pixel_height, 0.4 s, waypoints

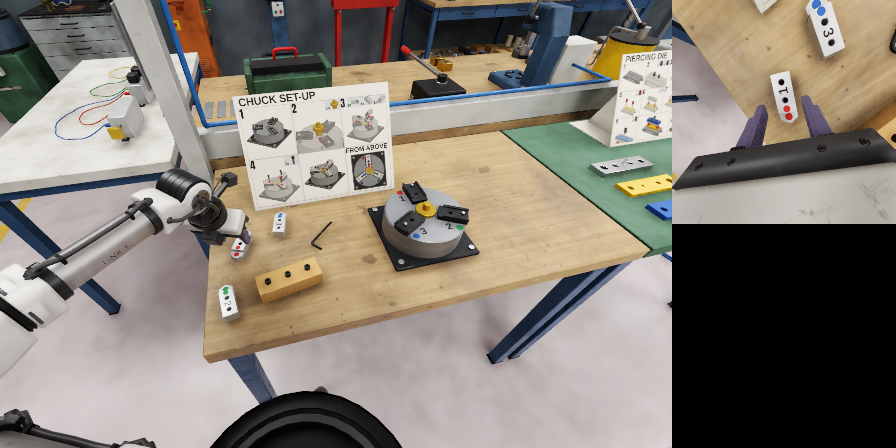R -239 519 458, 5 93 38, 99 0 -13, 48. Base. Head -14 46. Camera 577, 0 72 70, 100 0 0

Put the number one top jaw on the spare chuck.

R240241023500500501500 B500500500
